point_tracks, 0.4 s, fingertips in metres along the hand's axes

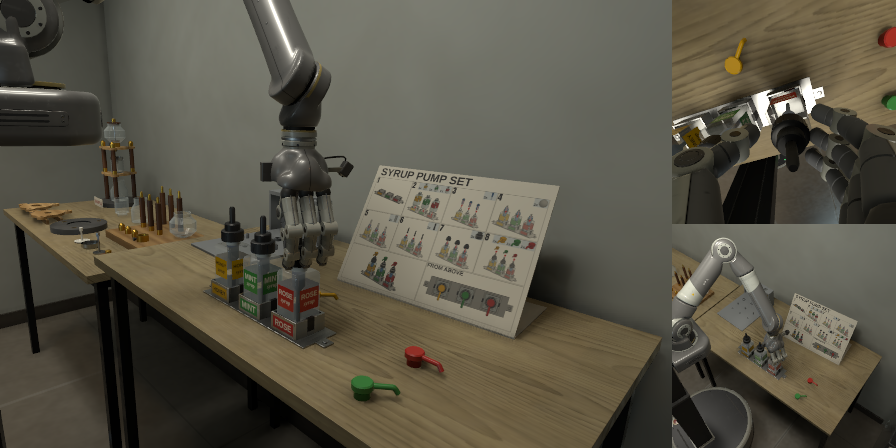R -67 42 792, -3 97 23, 41 22 -88, 58, tips 0 -41 176, 30 39 178, 0 40 178, -30 39 178. Base. Camera 381, 3 -97 -23
0: (297.5, 179.2, 0.764)
1: (289.6, 241.3, 0.826)
2: (304.6, 253.5, 0.757)
3 thumb: (0.000, -0.041, 0.176)
4 index: (0.030, 0.039, 0.178)
5 middle: (0.000, 0.040, 0.178)
6 ring: (-0.030, 0.039, 0.178)
base: (0.000, 0.000, 0.000)

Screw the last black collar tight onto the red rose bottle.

0: (295.8, 179.7, 0.760)
1: (274.9, 245.2, 0.800)
2: (316.0, 250.5, 0.776)
